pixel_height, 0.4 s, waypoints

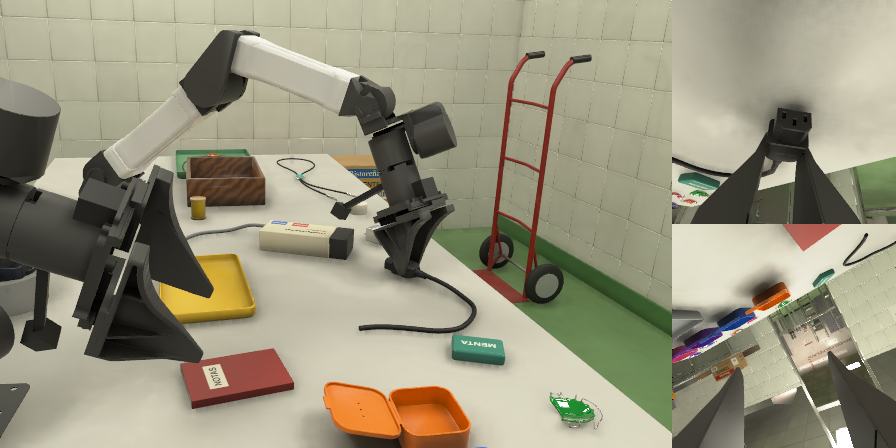R -111 238 460, 91 37 18, -7 -28 96, 75. L 120 339 857, 34 88 -34, 73 -2 68, 27. Camera 358, 1 31 95, 100 -4 0

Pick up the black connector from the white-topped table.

R193318121 L406244061501516495490
